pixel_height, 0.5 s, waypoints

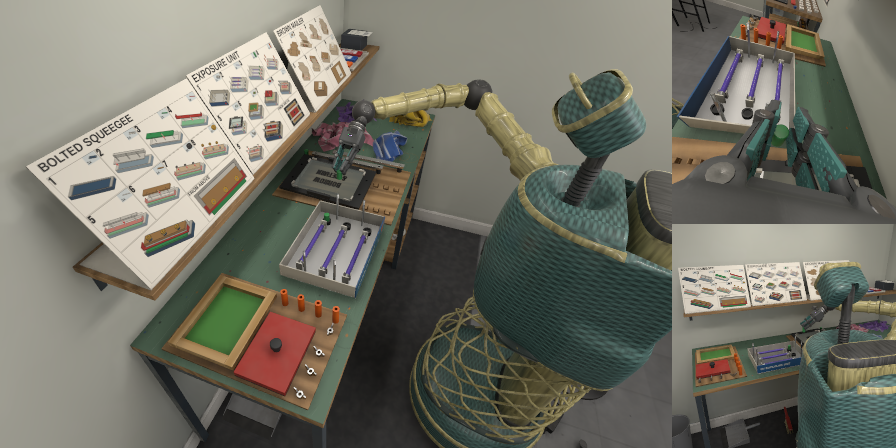R 29 741 1120, -37 60 -71, -88 0 47, 20. Camera 937, 1 68 74, 100 -2 0

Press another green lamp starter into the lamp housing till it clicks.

R347184197497486501480
